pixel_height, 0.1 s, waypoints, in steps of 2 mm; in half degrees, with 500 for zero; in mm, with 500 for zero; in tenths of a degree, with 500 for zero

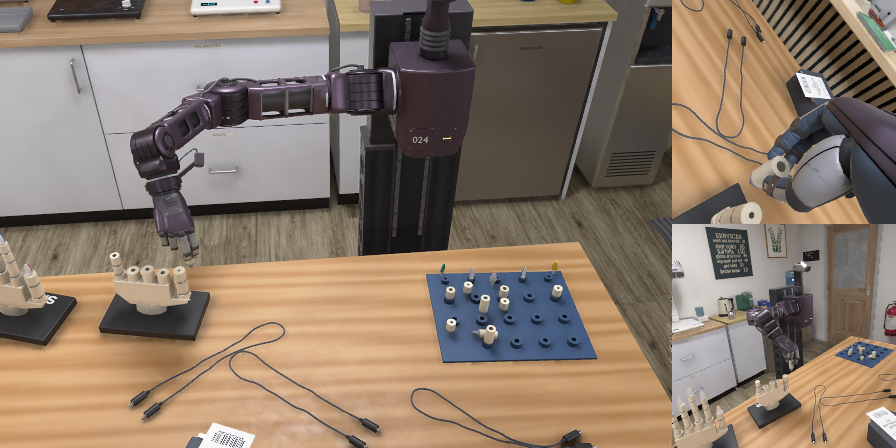R -277 820 924, 0 100 1, 41 1 -91, 10, tips 12 28 104, 20 51 105, 6 50 104, -9 36 47, -18 35 42. Base. Camera 1877, 0 63 77, 100 0 0

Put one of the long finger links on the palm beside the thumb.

R158246527500500501490t502514495i498491497m499493497r500499501l501499501 B500500500
